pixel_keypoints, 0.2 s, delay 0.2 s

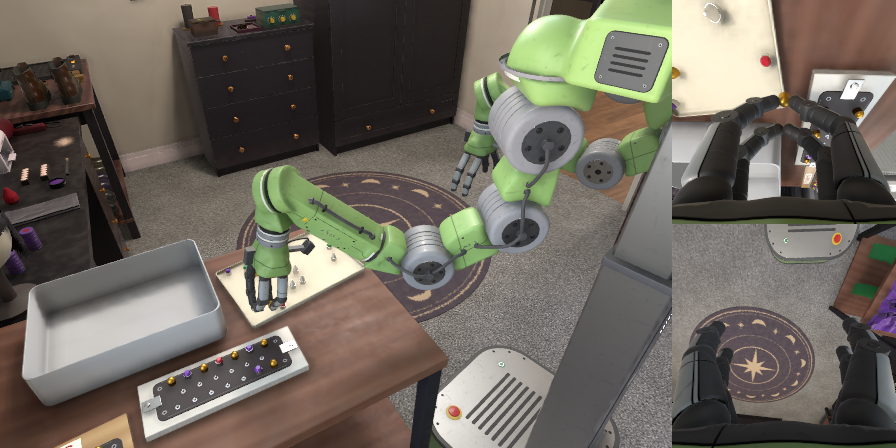R 395 -125 1235, 4 81 59, -76 41 -51, 126, tips 18 -74 147, 18 74 147, -18 74 147, -18 -74 147. L -147 157 878, -19 85 48, 45 51 -73, 9, tips 18 12 146, 18 -12 146, -18 -7 144, -18 6 144. Base. Camera 705, -4 -81 -59

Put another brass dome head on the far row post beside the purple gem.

R645375500653419500622447500 L412593399408676408404665402t500495497i500508497m500501499r500498499 B500500500
